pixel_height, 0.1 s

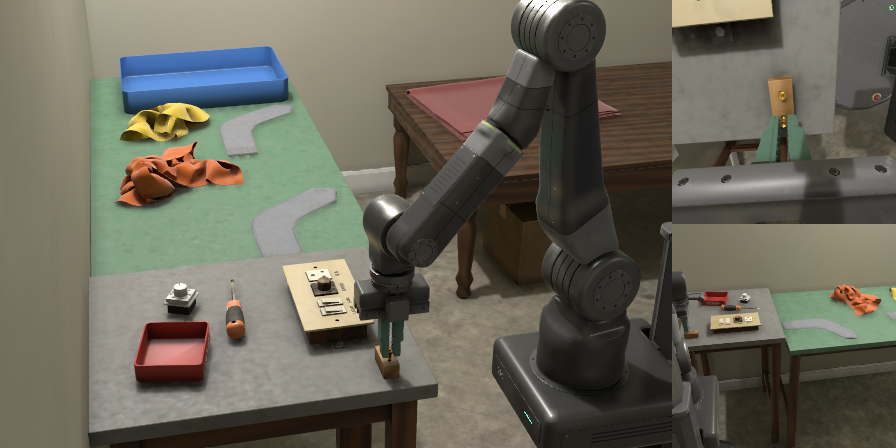R 79 909 1344, 0 100 0, 98 0 22, 8. Base. Camera 960, 0 45 89, 100 1 0

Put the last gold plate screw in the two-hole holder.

R389349046500500500492 B500500500
